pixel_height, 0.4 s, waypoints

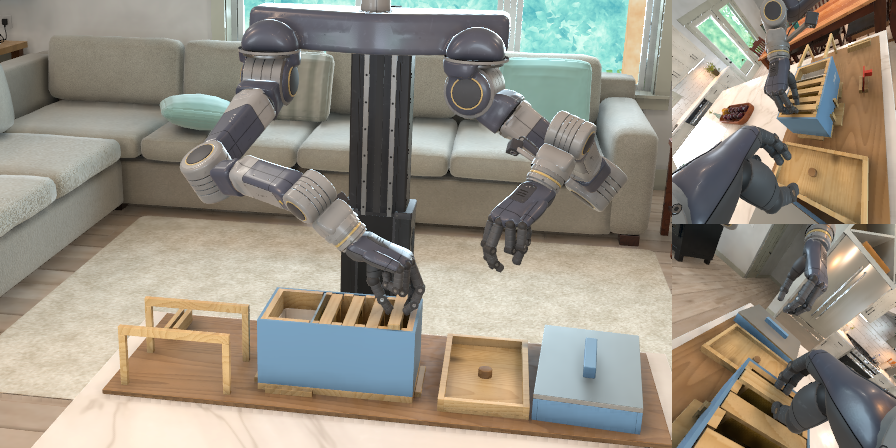R 114 642 1527, 18 98 -6, 97 -19 -17, 15, tips 15 31 124, 24 61 125, 6 61 125, -10 43 56, -22 42 51. L 299 578 1580, 0 100 0, 82 0 57, 32, tips 15 -23 124, 24 -70 125, 7 -71 125, -10 -40 66, -22 -39 60. Base. Camera 792, 0 31 95, 100 -1 0

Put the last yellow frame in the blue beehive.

R398305149501500502485t501514496i499493498m499493498r500499501l501499501 L506259214t500500500i500500500m500500500r500500500l500500500 B500500500
